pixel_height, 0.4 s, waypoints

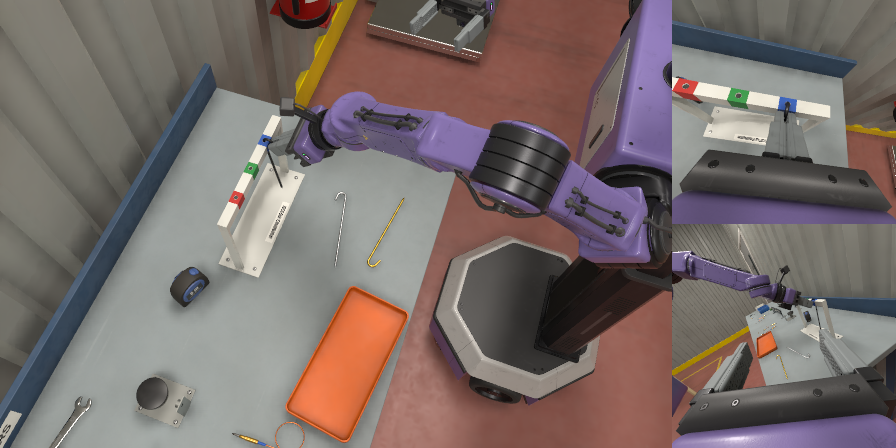R 189 831 823, -65 7 -75, -72 24 65, 94. L -113 904 615, -68 69 24, 34 0 94, 4. Camera 1101, -1 89 45, 100 1 0

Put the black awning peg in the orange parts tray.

R436033271 L269088361502500506496
